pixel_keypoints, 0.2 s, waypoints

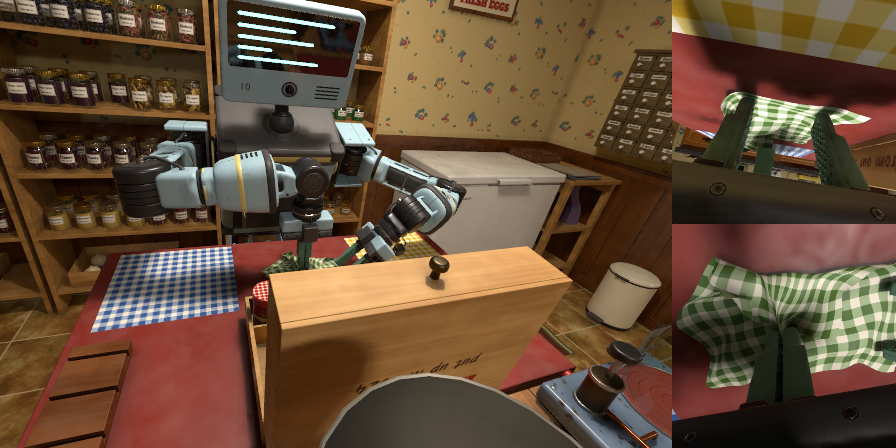R -77 87 761, -11 88 45, 94 -6 34, 2. L 18 108 795, -77 63 13, 24 46 -85, 48. Base. Camera 468, 11 -89 -45

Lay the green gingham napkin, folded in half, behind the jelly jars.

R470487500464554501470554498 L543520502509577506503555498 B501500500
